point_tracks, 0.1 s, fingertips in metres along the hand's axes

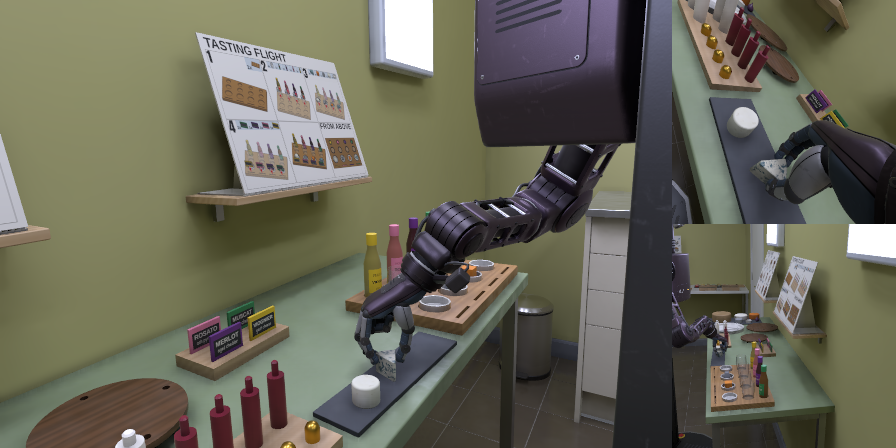R 72 186 613, 5 98 18, -99 2 13, 23, tips 13 21 105, 20 56 106, 6 56 105, -8 34 55, -18 33 50. Base. Camera 1178, -4 -98 -18
0: (383.0, 272.3, 0.591)
1: (400.2, 353.3, 0.610)
2: (370.3, 352.9, 0.615)
3 thumb: (0.013, 0.021, 0.105)
4 index: (0.020, 0.056, 0.106)
5 middle: (0.006, 0.056, 0.105)
6 ring: (-0.008, 0.034, 0.055)
7 little: (-0.018, 0.033, 0.050)
base: (0.000, 0.000, 0.000)

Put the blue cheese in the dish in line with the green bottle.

0: (383.0, 272.3, 0.591)
1: (394.2, 353.2, 0.611)
2: (376.2, 353.0, 0.614)
3 thumb: (0.013, 0.024, 0.105)
4 index: (0.020, 0.051, 0.105)
5 middle: (0.006, 0.052, 0.105)
6 ring: (-0.009, 0.033, 0.055)
